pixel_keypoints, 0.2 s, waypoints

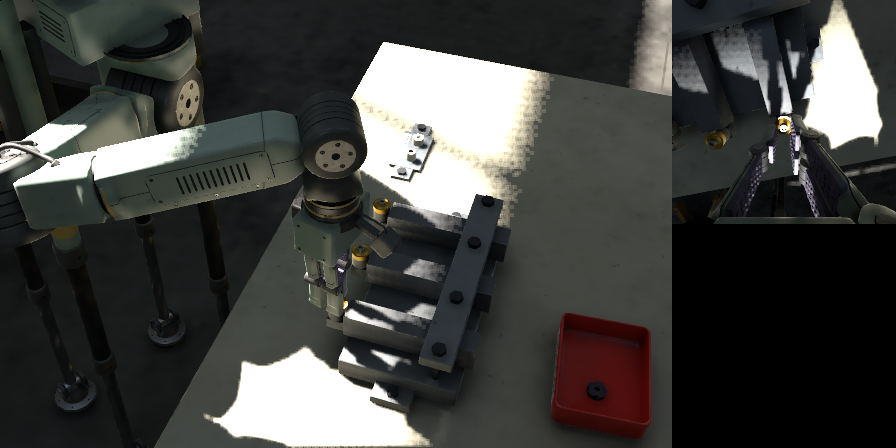R -4 83 1070, 0 71 70, -54 59 -60, 16. Base. Camera 895, 0 -72 -70

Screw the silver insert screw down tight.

R495500496490589497501619495 B499500500
